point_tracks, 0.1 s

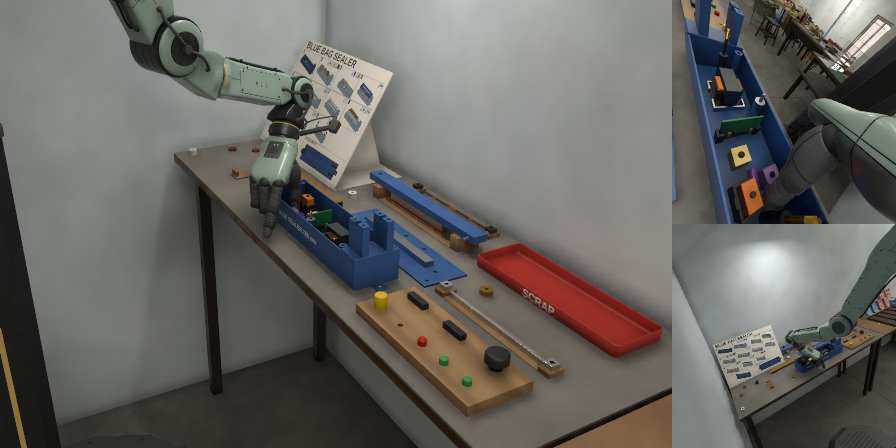R -113 -12 1505, 1 91 41, -36 39 -85, 80, tips 21 -11 147, 19 123 149, 8 52 89, -14 48 80. Base. Camera 671, 2 -90 -43
0: (277.8, 162.2, 1.455)
1: (290.1, 208.0, 1.547)
2: (269.7, 226.5, 1.463)
3: (0.021, -0.011, 0.147)
4: (0.019, 0.123, 0.149)
5: (0.008, 0.052, 0.089)
6: (-0.014, 0.048, 0.080)
base: (0.000, 0.000, 0.000)

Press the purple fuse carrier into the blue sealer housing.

0: (278.0, 162.8, 1.461)
1: (289.9, 208.8, 1.553)
2: (269.0, 227.3, 1.464)
3: (0.014, -0.014, 0.145)
4: (0.019, 0.125, 0.148)
6: (-0.014, 0.049, 0.079)
